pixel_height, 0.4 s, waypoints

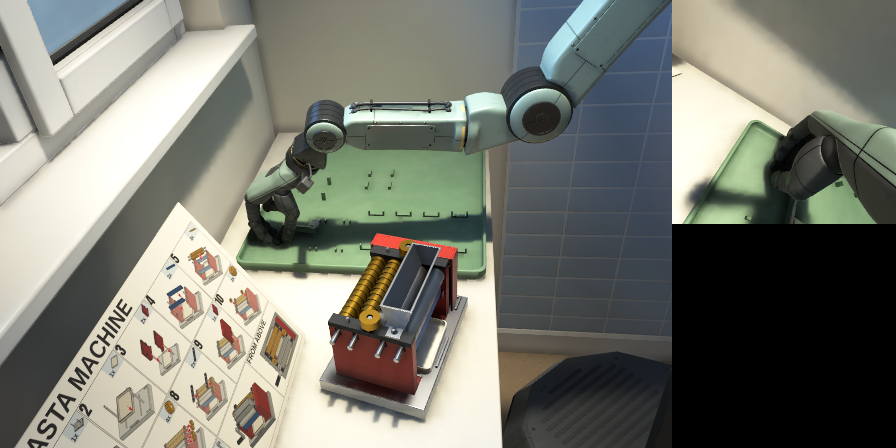R -191 696 938, 0 100 0, -95 0 31, 13, tips 20 40 148, 31 72 149, 8 72 149, -13 48 79. Base. Camera 720, -7 59 81, 99 11 0

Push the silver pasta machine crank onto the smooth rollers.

R276227039500500500487t504535485i497484494m499484493r500500494 B500500500
